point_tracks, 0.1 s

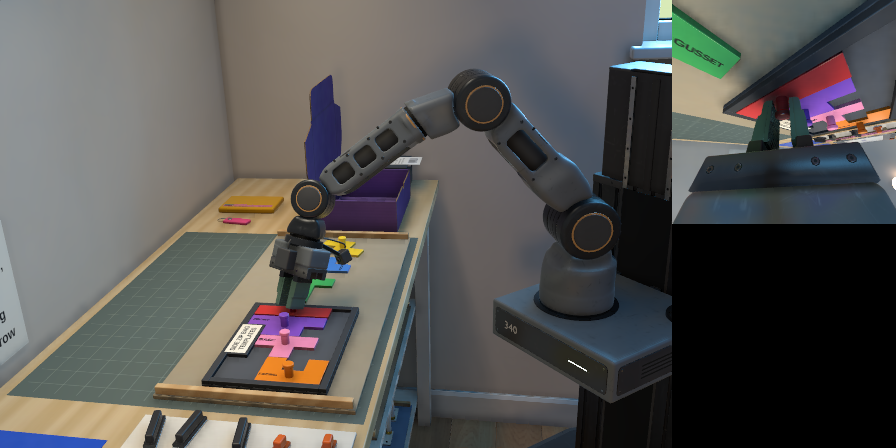R -82 139 1322, -22 97 4, 74 20 -64, 16. Base. Camera 1451, -6 -94 -35
0: (304.2, 235.1, 1.317)
1: (282.7, 296.9, 1.334)
2: (296.8, 302.1, 1.311)
base: (0.000, 0.000, 0.000)

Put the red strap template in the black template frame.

0: (303.8, 236.0, 1.318)
1: (283.7, 298.3, 1.333)
2: (294.8, 302.5, 1.314)
